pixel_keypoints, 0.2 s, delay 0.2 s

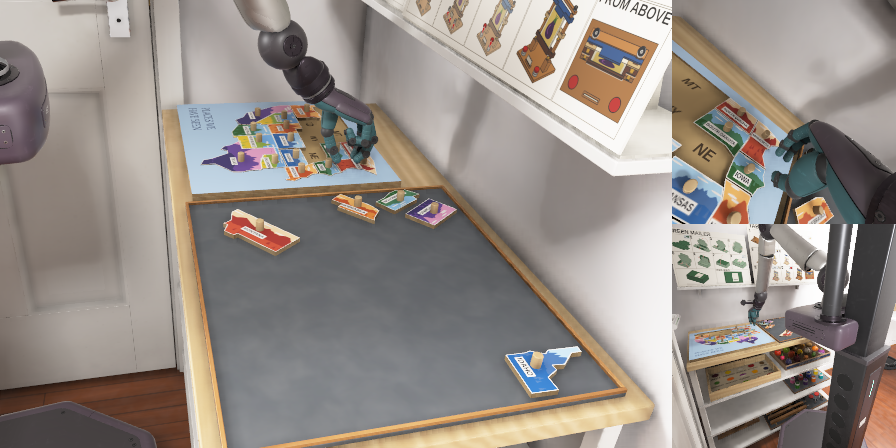R 19 -122 1144, -1 86 50, 95 -15 29, 20, tips 15 29 125, 24 65 126, 6 64 125, -10 41 66, -21 39 60. Base. Camera 511, 6 -87 -49

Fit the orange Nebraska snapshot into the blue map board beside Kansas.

R520318442508423444525416450t500500500i500500500m500500500r500500500l500500500 B500500500
